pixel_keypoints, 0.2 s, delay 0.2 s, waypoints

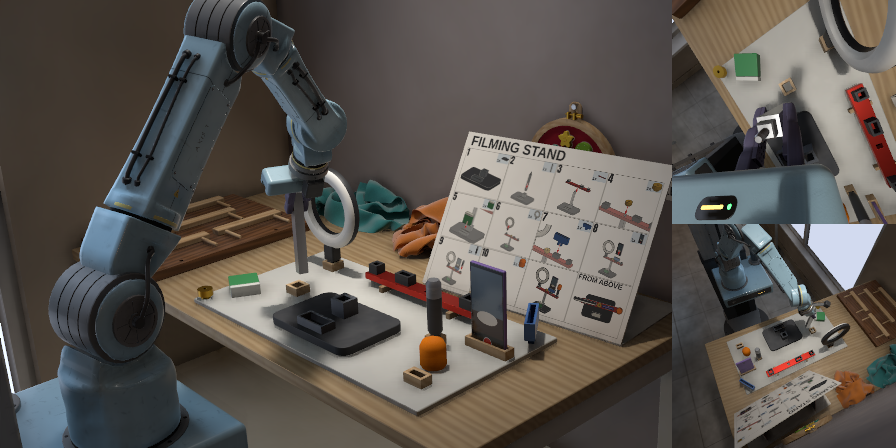R -63 -35 1755, -16 68 71, 93 -15 35, 17. Base. Camera 738, -7 -94 -33

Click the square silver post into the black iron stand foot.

R471391446484469452495469440 B500500500
